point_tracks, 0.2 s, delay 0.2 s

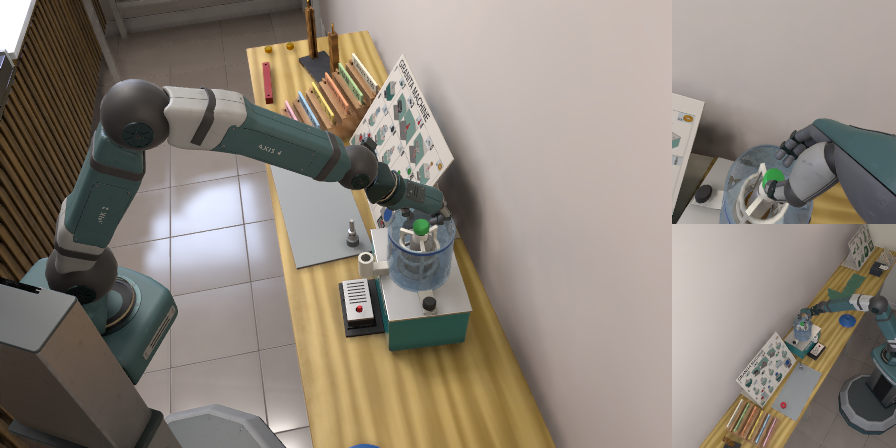R 169 -16 1169, 11 40 91, 98 9 -16, 30, tips 15 25 124, 24 71 125, 7 70 125. Base. Camera 1954, -6 -67 -74
0: (422.0, 187.2, 1.060)
1: (407.9, 213.8, 1.173)
2: (433.3, 215.9, 1.165)
3: (0.015, 0.025, 0.124)
4: (0.024, 0.071, 0.125)
5: (0.007, 0.070, 0.125)
base: (0.000, 0.000, 0.000)

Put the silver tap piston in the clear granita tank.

0: (421.9, 143.4, 1.071)
1: (405.7, 191.7, 1.160)
2: (430.6, 186.1, 1.166)
3: (0.016, 0.024, 0.124)
4: (0.023, 0.069, 0.125)
5: (0.007, 0.070, 0.126)
base: (0.000, 0.000, -0.001)
